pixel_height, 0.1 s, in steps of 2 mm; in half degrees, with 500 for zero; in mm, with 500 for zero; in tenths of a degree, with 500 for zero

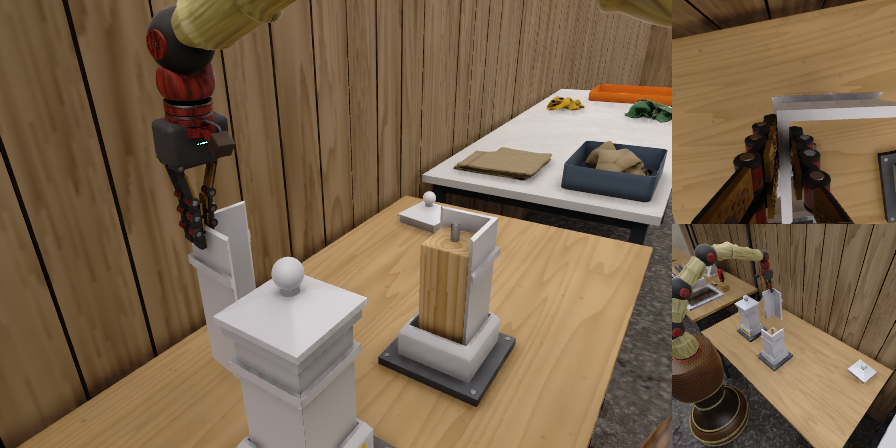R -222 314 672, -10 99 9, 70 1 71, 9. Base. Camera 1388, -2 42 91, 100 5 0

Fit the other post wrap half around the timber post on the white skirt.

R240217541500493498491 B500500500
